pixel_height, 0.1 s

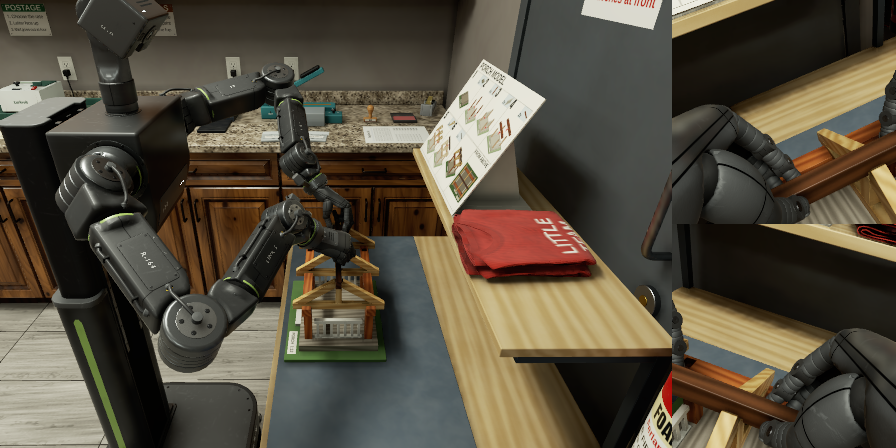R 6 581 876, 5 87 49, 100 -4 -3, 7, tips 12 30 104, 18 50 107, 3 50 105, -9 34 56, -18 33 50. L 5 579 971, 1 91 -42, -100 1 0, 7, tips 13 -30 104, 18 -50 106, 3 -50 105, -8 -34 56, -18 -33 50. Base. Camera 812, 0 50 87, 100 0 0

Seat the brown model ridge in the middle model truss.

R337254230499500500493t501513496i499492498m500495498r500500500l500500500 L336232230499500499493t501485495i500509498m501505498r500500499l500500500 B500500500
